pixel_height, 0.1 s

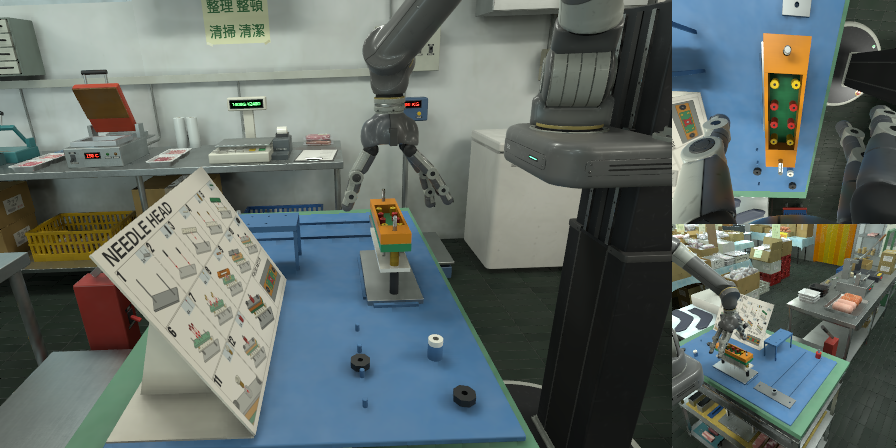R 102 266 846, 1 100 0, 100 -1 2, 149, tips 0 -88 178, 30 114 165, 0 85 180, -30 113 166. Base. Camera 458, -1 35 94, 100 3 0

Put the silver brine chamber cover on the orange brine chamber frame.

R388198191500500500503t500496499i500510491m500505498r500509493 B500500500
